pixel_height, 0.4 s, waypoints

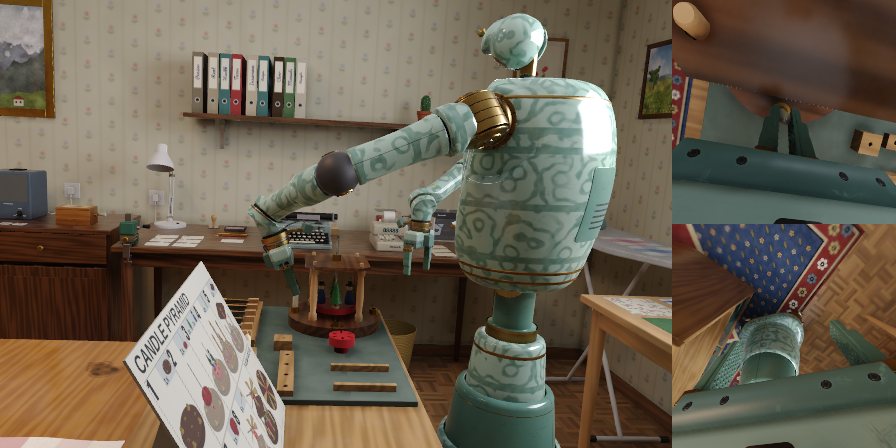R 277 398 1726, -1 100 0, 62 1 78, 110. L -83 384 1362, 39 92 3, 7 0 -100, 12. Base. Camera 483, 1 15 99, 100 -5 0

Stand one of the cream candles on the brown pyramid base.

R416267085500500500500 L294288101500500500513 B500500500
